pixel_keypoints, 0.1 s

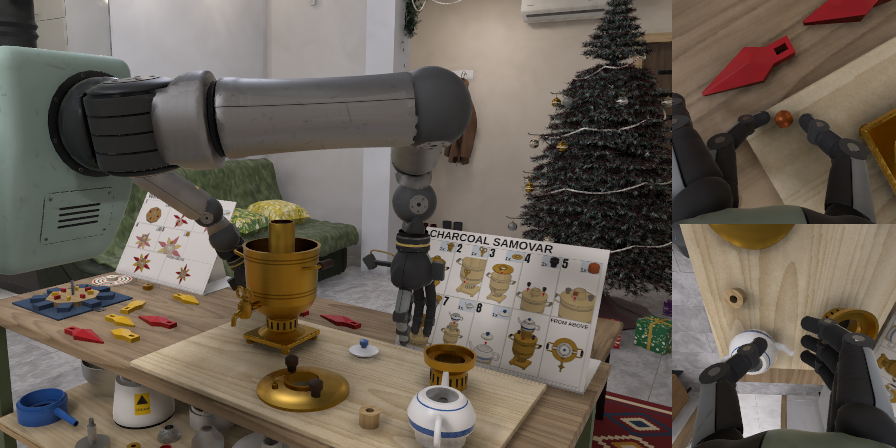R 133 191 1043, -1 98 17, 45 -15 88, 39, tips 0 -29 145, 23 28 147, 0 27 147, -23 27 147. L -175 225 1529, 45 83 34, 37 18 -91, 33, tips 0 27 144, 23 -103 129, 0 -24 146, -23 -103 129. Base. Camera 536, 1 -98 -19

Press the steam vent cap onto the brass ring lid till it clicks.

R575560501566665498578648503t500501500i500500500m500500500r500500500 L411572500435630506432624496t500497500i500501500m500504500r500501500 B500500500
